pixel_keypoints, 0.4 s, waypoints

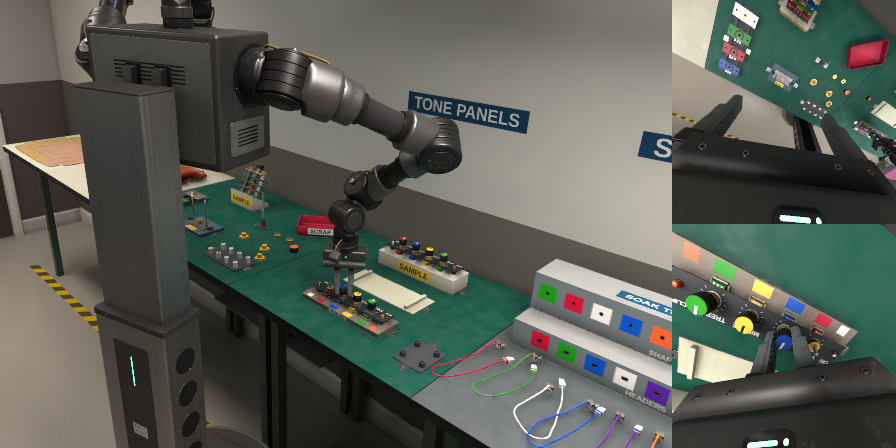R 20 173 1489, -3 92 38, -100 -6 7, 22. L -439 -492 1843, -3 92 38, 88 20 -43, 110. Base. Camera 778, 3 -92 -38

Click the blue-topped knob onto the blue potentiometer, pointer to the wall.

R508533499510594500503593499 L364219500 B500500500
